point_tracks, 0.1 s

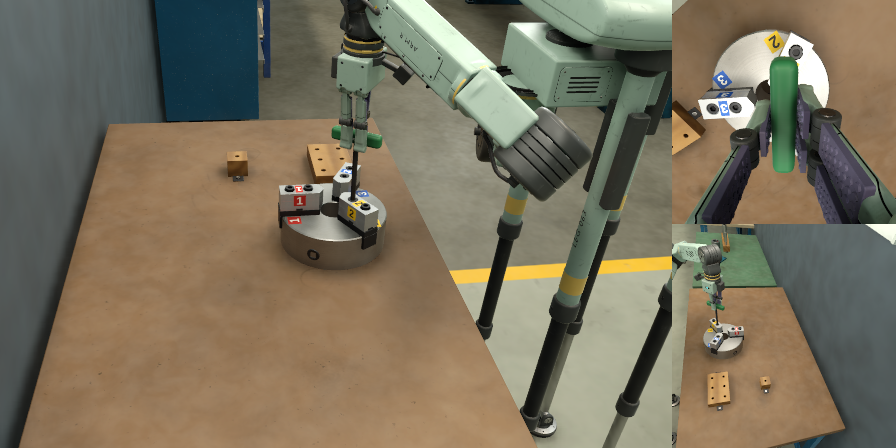R 35 -147 1097, -5 83 55, -41 49 -77, 17. Base. Camera 1544, 5 -83 -55
0: (361.0, 67.2, 1.031)
1: (360.2, 131.6, 1.111)
2: (351.7, 140.0, 1.083)
base: (0.000, 0.000, 0.000)

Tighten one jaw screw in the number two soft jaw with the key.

0: (360.7, 62.9, 1.027)
1: (358.2, 129.8, 1.101)
2: (353.2, 134.2, 1.085)
